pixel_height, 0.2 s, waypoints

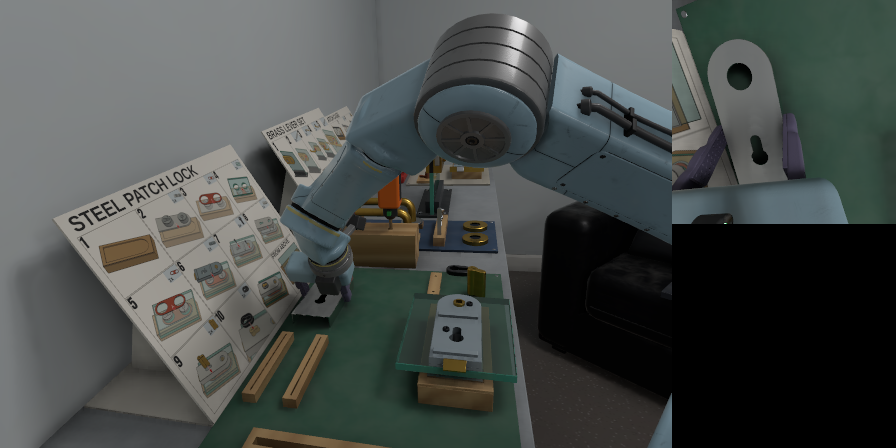R -19 382 710, 14 89 44, 95 0 -31, 64. Base. Camera 403, -3 34 94, 100 8 0

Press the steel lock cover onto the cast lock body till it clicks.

R342290027500501500490 B500500500
